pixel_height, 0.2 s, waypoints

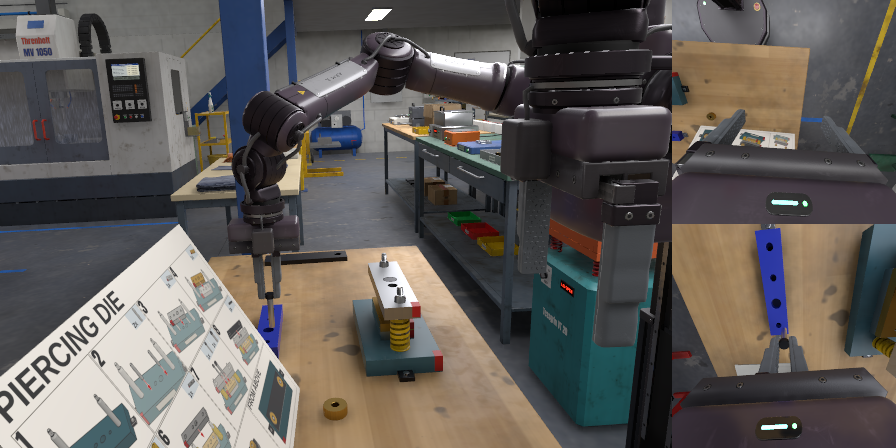R -124 314 797, 0 100 0, 100 0 5, 14. L 153 135 330, 0 100 1, 2 1 -100, 110. Base. Camera 431, -1 25 97, 100 4 0

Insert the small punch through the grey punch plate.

R293266154500500500486 L567284296500500500500 B500500500
